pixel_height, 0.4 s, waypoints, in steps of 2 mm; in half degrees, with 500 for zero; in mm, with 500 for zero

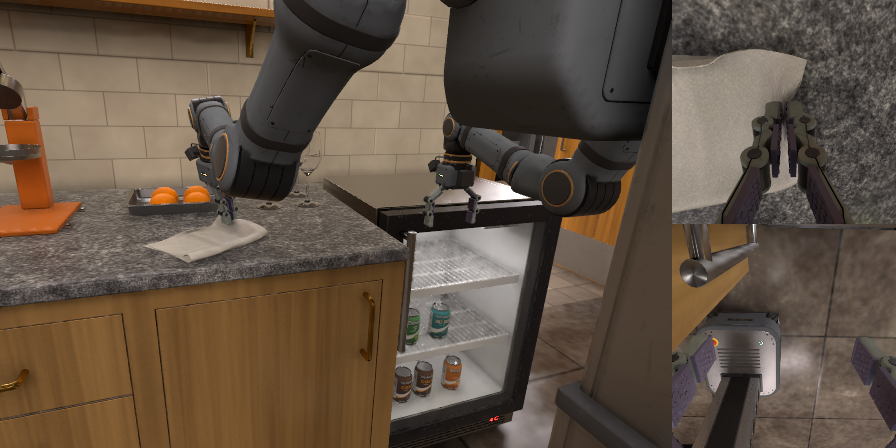R 283 284 935, 0 100 0, 94 0 34, 106. L -229 260 868, 4 95 30, 58 -26 77, 3. Camera 1159, 1 30 95, 100 -3 0

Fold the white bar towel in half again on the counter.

R449223438500500500500 L212211458555502458497
